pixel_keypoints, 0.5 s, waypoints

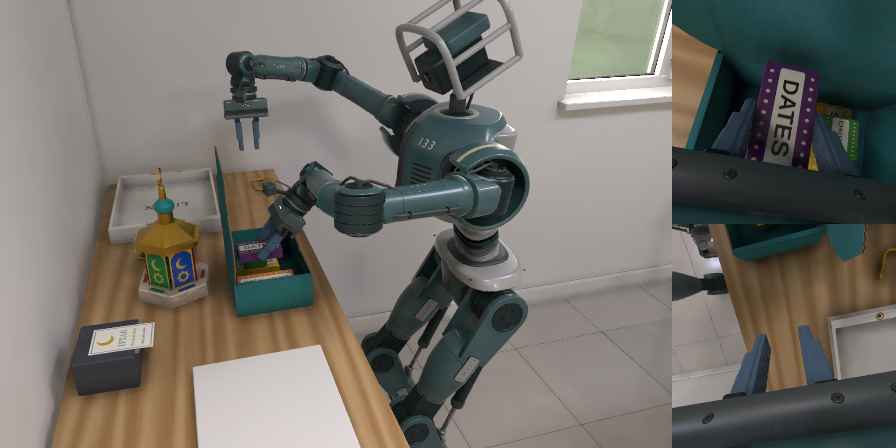R -232 -211 1476, 5 96 29, -96 13 -25, 30. L -175 55 1284, -63 76 17, -29 -43 86, 53. Base. Camera 754, 0 -89 -45

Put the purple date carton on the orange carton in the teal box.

R408313500 L457492509424539507428560512 B500500500
